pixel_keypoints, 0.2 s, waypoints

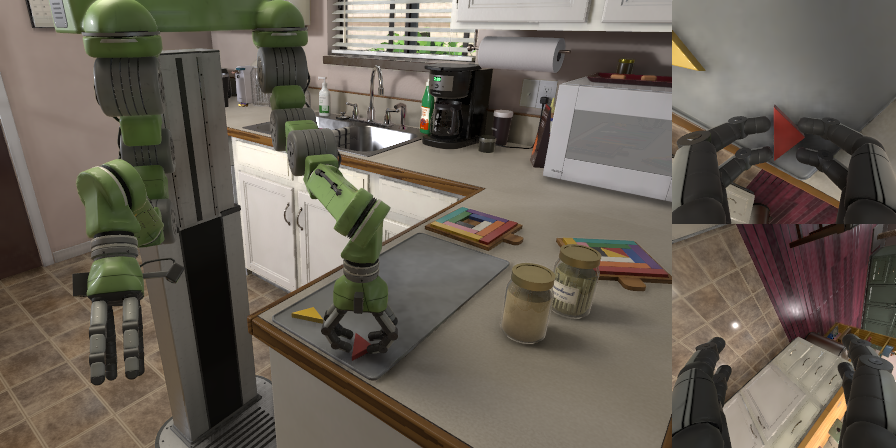R -286 194 620, 15 96 -23, 33 -27 -91, 126, tips 18 -74 147, 18 74 147, -18 74 147, -18 -74 147. L 43 220 841, 1 91 40, 99 5 -13, 26, tips 18 21 131, 18 -21 131, -18 -20 131, -18 21 131. Base. Camera 1517, 0 -91 -41

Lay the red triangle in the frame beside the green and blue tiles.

R281582500i500500500m500500500r500500500 L524597502533684502511681501t500498500i500505500m500506500r500495500 B500500500
